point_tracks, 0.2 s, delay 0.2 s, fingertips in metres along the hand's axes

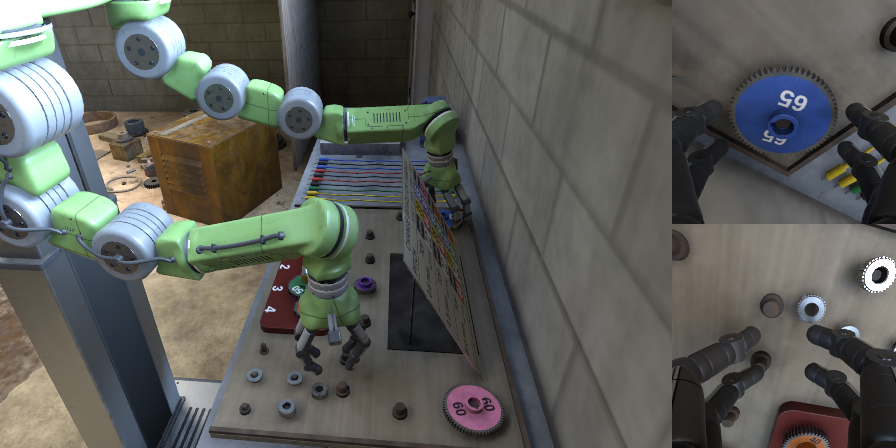R -6 221 771, 4 85 52, -99 10 -10, 37, tips 19 -26 147, 18 26 147, -18 26 147, -18 -26 147. L 275 -33 1185, 19 78 60, -55 -43 72, 99, tips 19 58 147, 18 -57 147, -18 -57 147, -18 57 147. Base. Camera 656, -4 -85 -53
0: (328.1, 301.0, 0.708)
1: (348.0, 353.6, 0.774)
2: (314.4, 358.0, 0.768)
3 thumb: (0.019, -0.026, 0.147)
4 index: (0.018, 0.026, 0.147)
5 middle: (-0.018, 0.026, 0.147)
6 ring: (-0.018, -0.026, 0.147)
10: (440.1, 170.7, 1.113)
11: (426.5, 201.1, 1.228)
12: (459.7, 220.1, 1.142)
13 thumb: (0.019, 0.058, 0.147)
14 index: (0.018, -0.057, 0.147)
15 middle: (-0.018, -0.057, 0.147)
16 ring: (-0.018, 0.057, 0.147)
base: (0.000, 0.000, 0.000)

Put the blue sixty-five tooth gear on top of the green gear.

0: (328.3, 301.0, 0.708)
1: (348.2, 353.6, 0.774)
2: (314.5, 358.0, 0.769)
3 thumb: (0.019, -0.027, 0.147)
6 ring: (-0.018, -0.027, 0.147)
10: (439.4, 177.4, 1.122)
11: (426.0, 206.9, 1.238)
12: (459.0, 226.2, 1.152)
14 index: (0.018, -0.058, 0.147)
